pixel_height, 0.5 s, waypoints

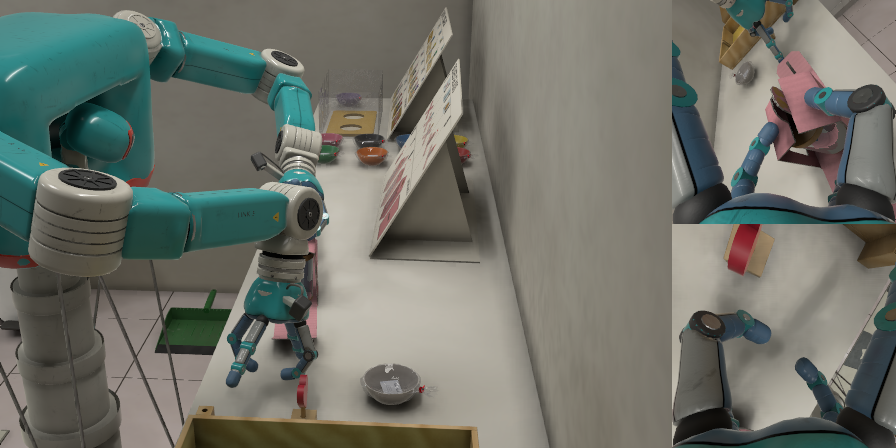R -94 606 948, -13 94 -31, -91 1 41, 34, tips 0 -23 111, 96 0 109, 0 24 111, -96 0 108. L -68 536 1241, 2 38 -93, -100 -1 -2, 34, tips 0 32 119, 96 0 109, 0 -16 121, -95 0 109. Base. Camera 640, -1 39 92, 100 1 0

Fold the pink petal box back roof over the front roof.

R268374034500500500499t500500500i500500500m500500500r500500500 L297230110499500500487t500490502i499500501m500506499r500500500 B500500500
